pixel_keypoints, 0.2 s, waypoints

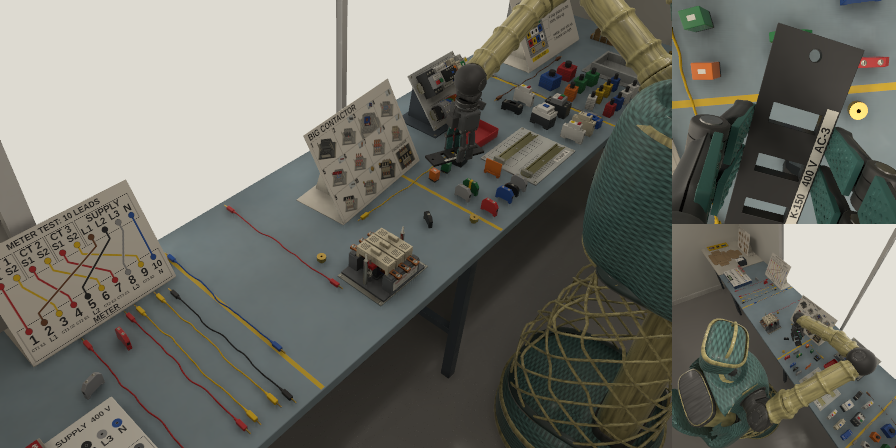R 364 -220 1885, -1 74 67, 41 61 -68, 52. Base. Camera 1298, 0 -74 -67

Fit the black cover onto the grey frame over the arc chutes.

R626337500614380498625398501 B500500544
